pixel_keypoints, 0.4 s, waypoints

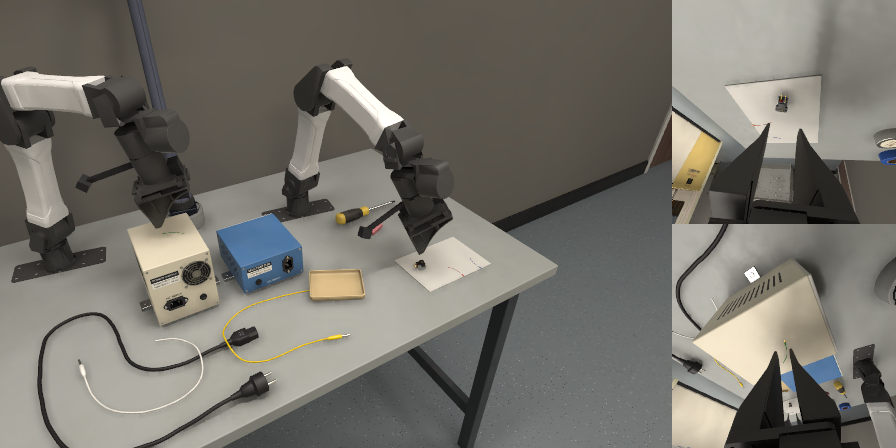R -358 -6 899, 22 76 61, -25 -56 79, 15. L 185 49 1027, 45 69 56, -16 -55 82, 34. Camera 680, 0 -83 -56

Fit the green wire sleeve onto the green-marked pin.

R291419500321501500322487500 L560482506577527505584548504
